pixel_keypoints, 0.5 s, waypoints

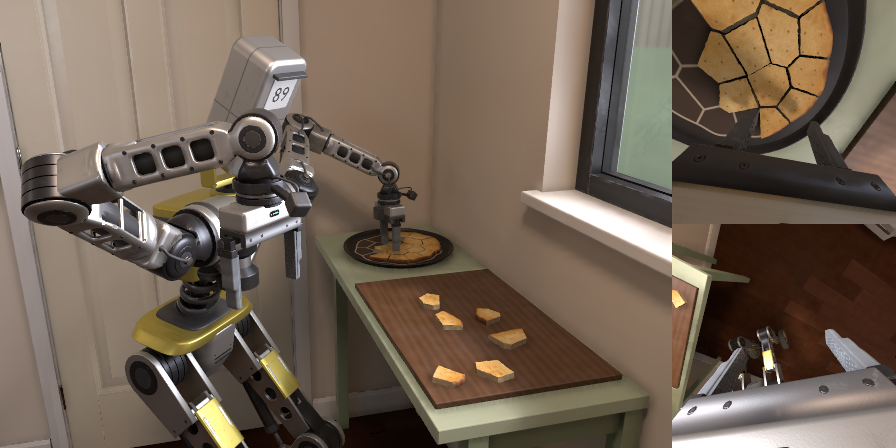R -99 83 835, 2 95 31, -58 26 -77, 110. L 159 57 1760, 4 97 24, 34 21 -92, 69. Base. Camera 650, -2 -95 -31

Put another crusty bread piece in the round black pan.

R424464500 L574492392581565392568550398
